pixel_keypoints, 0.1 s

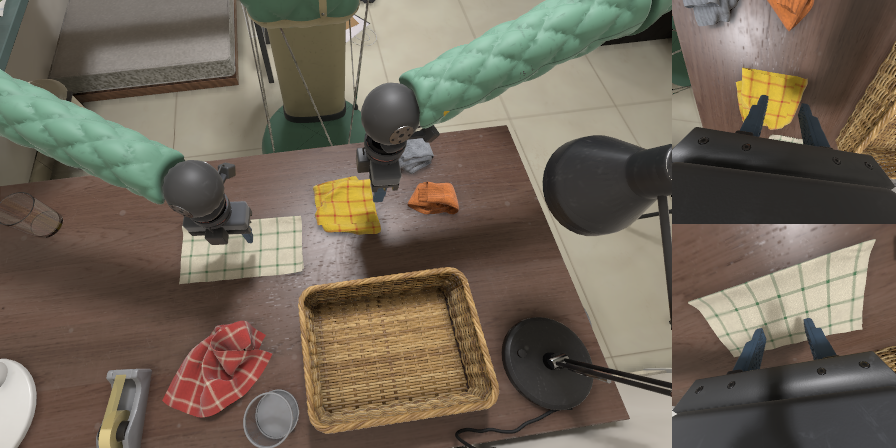R -215 29 716, 2 40 92, 100 -4 0, 54. L 83 -78 695, 1 41 91, 9 91 -41, 43. Base. Camera 740, -1 -40 -92

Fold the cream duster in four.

R382485501384522500418518502 L551390498546462500541422498 B500500500
